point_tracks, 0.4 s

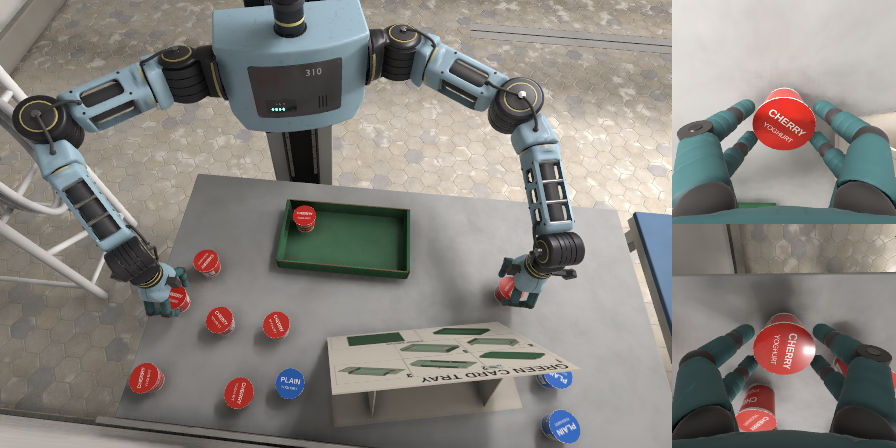R -392 174 926, -1 49 87, 10 -87 49, 55, tips 19 -36 131, 19 35 131, -19 36 131, -19 -36 131. L 429 157 942, -1 48 88, -11 87 -48, 55, tips 19 36 131, 19 -36 131, -19 -36 131, -19 36 131. Base. Camera 1799, 1 -49 -87
0: (151.1, 277.3, 0.822)
1: (166.6, 311.0, 0.908)
2: (176.2, 281.0, 0.945)
3: (0.019, -0.036, 0.131)
4: (0.019, 0.035, 0.131)
5: (-0.019, 0.036, 0.131)
6: (-0.019, -0.036, 0.131)
10: (533.3, 268.5, 0.837)
11: (512.6, 302.2, 0.924)
12: (509.0, 272.9, 0.960)
13: (0.019, 0.036, 0.131)
14: (0.019, -0.036, 0.131)
15: (-0.019, -0.036, 0.131)
16: (-0.019, 0.036, 0.131)
base: (0.000, 0.000, 0.000)

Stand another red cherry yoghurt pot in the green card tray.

0: (152.1, 277.6, 0.826)
1: (168.1, 309.0, 0.914)
2: (176.3, 283.4, 0.946)
3: (0.019, -0.030, 0.131)
4: (0.019, 0.030, 0.131)
5: (-0.019, 0.030, 0.131)
6: (-0.019, -0.030, 0.131)
10: (532.5, 269.0, 0.841)
11: (511.7, 300.4, 0.930)
12: (508.7, 275.5, 0.961)
13: (0.019, 0.030, 0.131)
14: (0.019, -0.030, 0.131)
15: (-0.019, -0.030, 0.131)
16: (-0.019, 0.030, 0.131)
